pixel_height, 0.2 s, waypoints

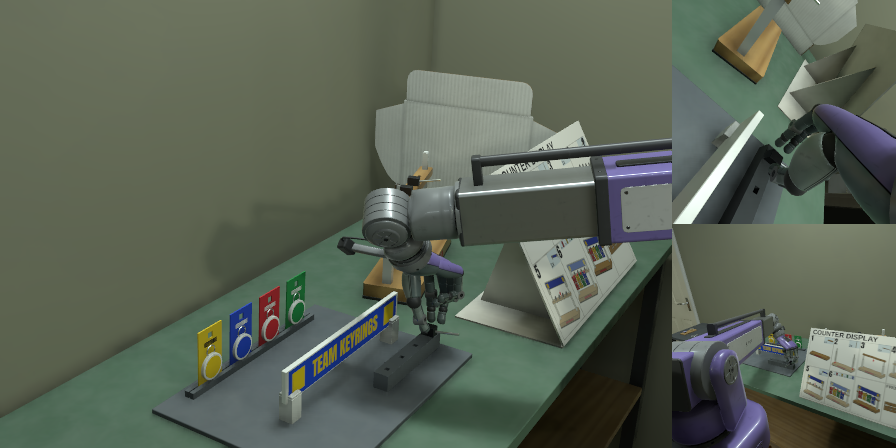R 160 638 1237, 15 98 -9, 56 0 83, 23, tips 15 29 122, 24 67 123, 6 67 123, -9 31 78, -18 32 70. Base. Camera 697, 1 36 93, 100 -2 0

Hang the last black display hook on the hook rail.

R429323051500499500499t500500500i500501500r500500499l500500500 B500500501
